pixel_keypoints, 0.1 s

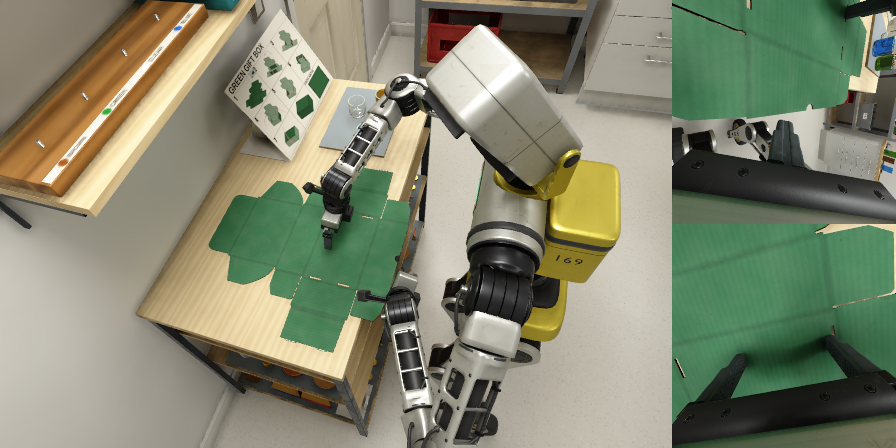R -3 12 1243, -2 52 85, 31 -81 50, 110. L 161 150 1125, 11 -18 98, 33 -92 -21, 0. Base. Camera 1892, -13 -56 -82

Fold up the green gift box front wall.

R501474507493539504508480507 L560614516 B500500500
